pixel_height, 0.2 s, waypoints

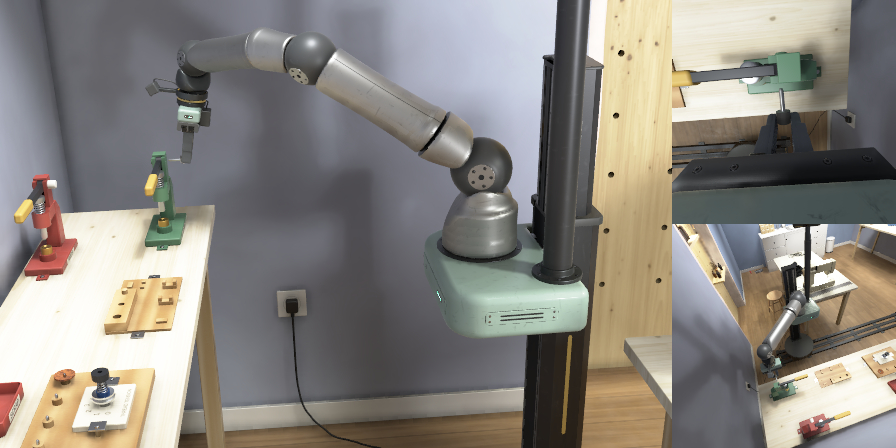R -359 613 1931, -18 98 -1, -7 0 100, 17. Base. Camera 794, -1 38 93, 100 4 0

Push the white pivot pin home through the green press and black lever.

R185155180500500499493 B500500500
